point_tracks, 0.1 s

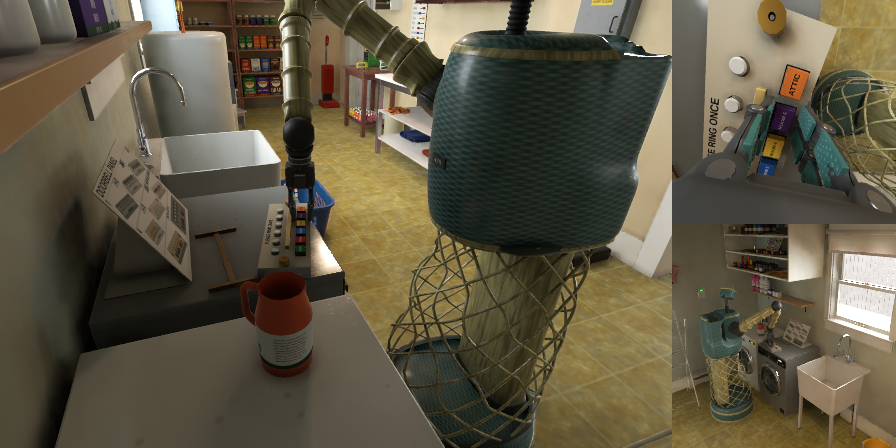R -101 -35 1151, -1 88 48, 100 -2 6, 33. Base. Camera 573, 1 -88 -47
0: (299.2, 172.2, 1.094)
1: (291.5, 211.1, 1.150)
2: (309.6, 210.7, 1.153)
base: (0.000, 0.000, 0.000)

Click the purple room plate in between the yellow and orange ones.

0: (299.1, 168.6, 1.089)
1: (290.3, 207.7, 1.145)
2: (310.3, 207.4, 1.148)
